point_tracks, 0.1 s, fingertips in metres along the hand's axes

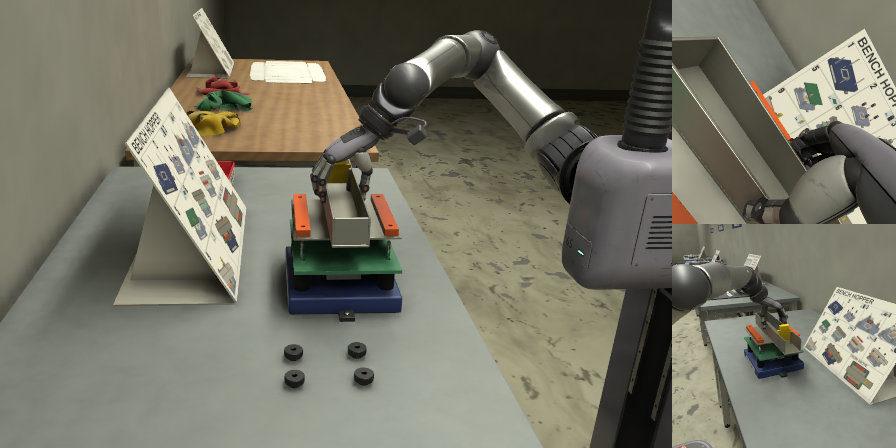R 13 -48 1071, -3 90 44, -98 5 -17, 49, tips 16 11 105, 17 73 105, 3 72 106, -10 71 102. Base. Camera 522, 4 -92 -38
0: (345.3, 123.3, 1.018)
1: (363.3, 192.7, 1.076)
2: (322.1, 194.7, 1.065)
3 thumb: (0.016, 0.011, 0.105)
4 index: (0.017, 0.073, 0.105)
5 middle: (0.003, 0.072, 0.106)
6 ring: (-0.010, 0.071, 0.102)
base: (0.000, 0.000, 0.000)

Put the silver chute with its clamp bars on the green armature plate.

0: (345.4, 126.0, 1.018)
1: (358.5, 195.2, 1.077)
2: (326.2, 196.7, 1.067)
3 thumb: (0.019, 0.060, 0.083)
4 index: (0.017, 0.047, 0.100)
5 middle: (0.004, 0.052, 0.101)
6 ring: (-0.009, 0.064, 0.101)
